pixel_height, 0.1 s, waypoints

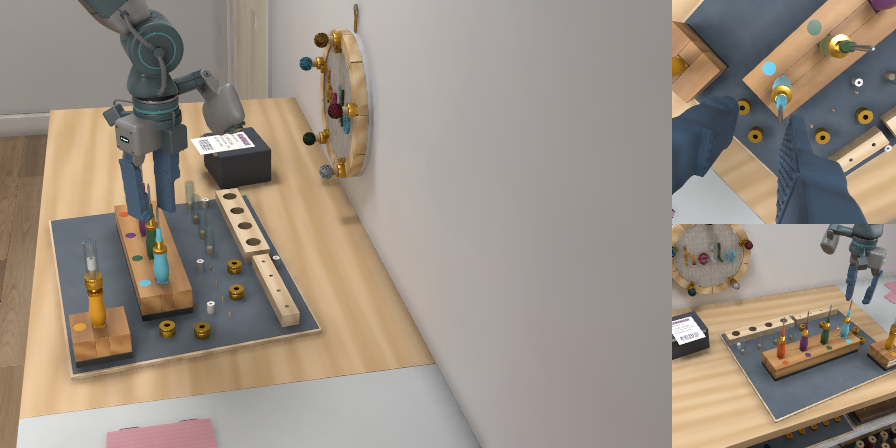R -233 628 1114, 0 100 -1, 61 0 79, 34. Base. Camera 822, 2 51 86, 100 -4 0

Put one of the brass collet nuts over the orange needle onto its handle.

R162195208501500500500 B500500500
